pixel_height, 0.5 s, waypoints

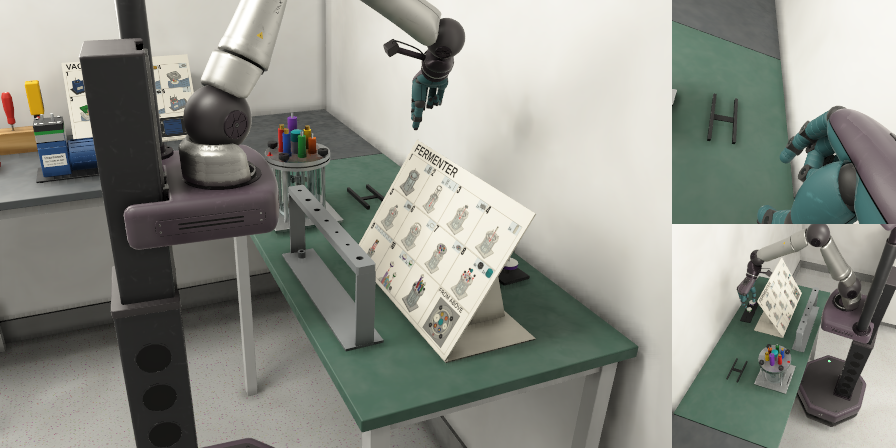R 179 416 1417, -12 99 4, 5 -3 100, 28, tips 15 17 124, 15 76 125, 6 44 74, -10 40 66, -21 40 59. Base. Camera 711, 0 43 90, 100 0 0

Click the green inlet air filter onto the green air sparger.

R484135289499516513500t500500500m500499499l499500499 B500500500
